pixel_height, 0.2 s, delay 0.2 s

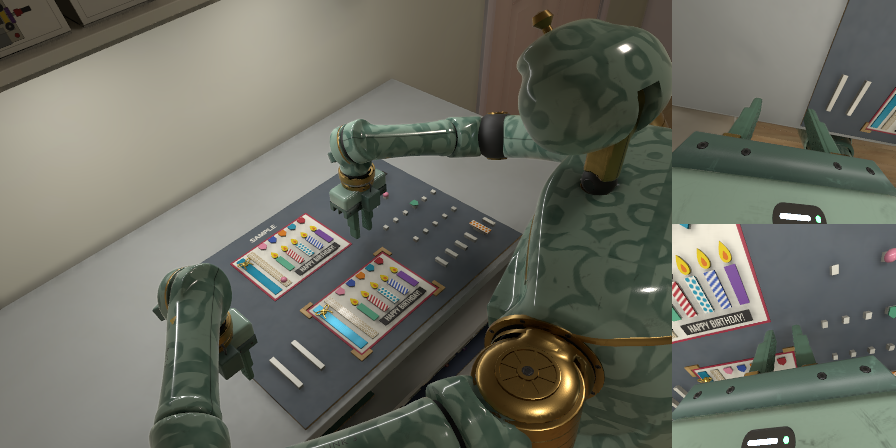R -19 847 911, 0 100 0, 72 0 69, 24. L -228 784 512, 0 100 0, 72 0 69, 60. Base. Camera 893, -6 67 74, 100 8 0

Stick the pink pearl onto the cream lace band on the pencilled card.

R377198045500500500500 B500500500
